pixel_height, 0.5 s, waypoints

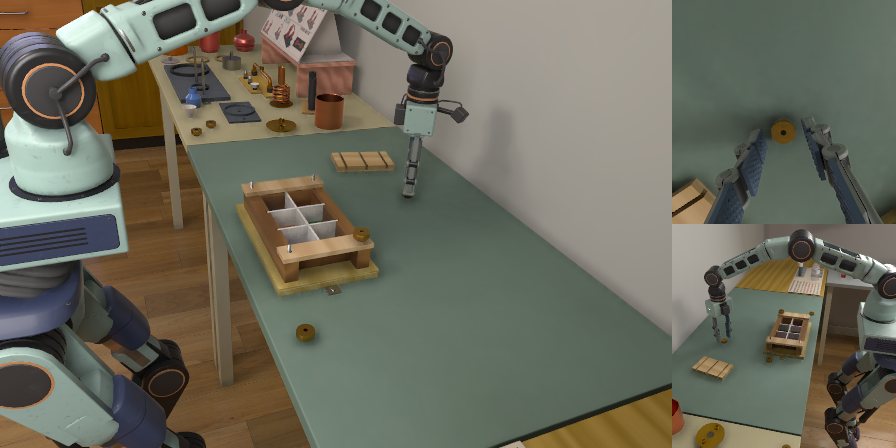R 195 524 1074, 0 100 -1, -14 -1 -99, 43. Base. Camera 564, 3 51 86, 100 -6 0

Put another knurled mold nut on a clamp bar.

R408185026500500500500 B500500500
